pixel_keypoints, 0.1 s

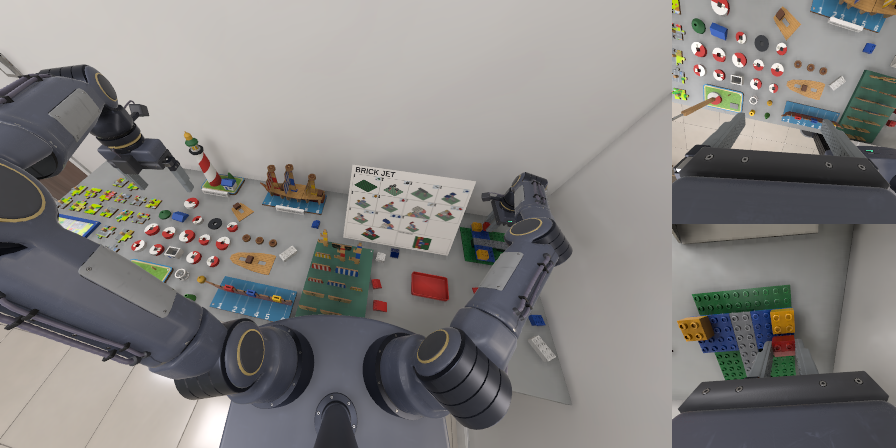R 609 4 891, 1 56 83, 18 -81 55, 31. L -428 -97 561, 0 57 82, 100 5 -3, 110. Base. Camera 806, 0 -56 -83

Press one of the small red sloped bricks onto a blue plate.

R668473507649504516649497497 L293379500 B500500500
